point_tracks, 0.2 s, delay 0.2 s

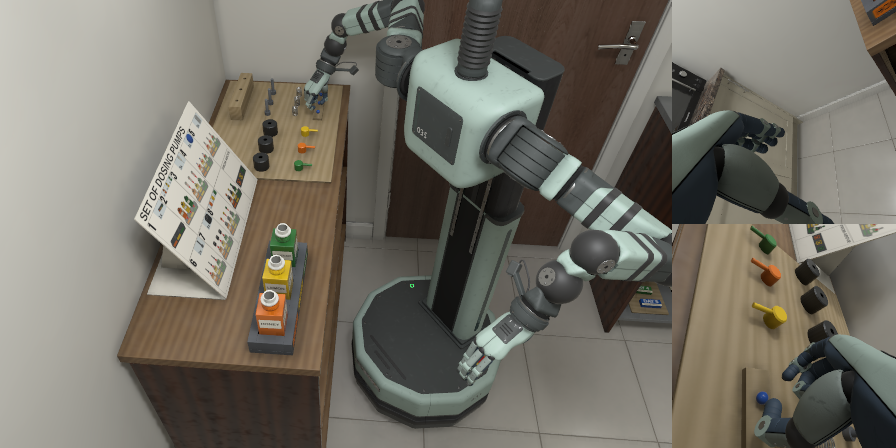R -60 -378 1766, 0 68 73, -70 53 -49, 13, tips 14 22 90, 14 57 91, 5 36 63, -8 34 56. L 265 240 974, -1 69 72, 87 -35 35, 81, tips 13 10 103, 18 -89 104, 3 -89 105, -11 -90 102. Base. Camera 1067, 0 -69 -73
0: (315.5, 73.4, 1.679)
1: (320.1, 104.0, 1.774)
2: (312.9, 108.3, 1.758)
3: (0.014, 0.022, 0.090)
4: (0.014, 0.057, 0.091)
5: (0.005, 0.036, 0.063)
6: (-0.008, 0.034, 0.056)
10: (498.6, 319.8, 0.887)
11: (504.9, 345.4, 0.992)
12: (461.3, 370.2, 0.957)
13: (0.013, 0.010, 0.103)
14: (0.018, -0.089, 0.104)
15: (0.003, -0.089, 0.105)
16: (-0.011, -0.090, 0.102)
base: (0.000, 0.000, 0.000)

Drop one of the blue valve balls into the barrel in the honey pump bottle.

0: (315.5, 79.2, 1.694)
1: (320.0, 109.2, 1.789)
2: (312.9, 113.5, 1.774)
3: (0.014, 0.021, 0.090)
5: (0.005, 0.037, 0.063)
10: (498.5, 319.8, 0.887)
11: (504.8, 345.4, 0.991)
12: (461.2, 370.2, 0.957)
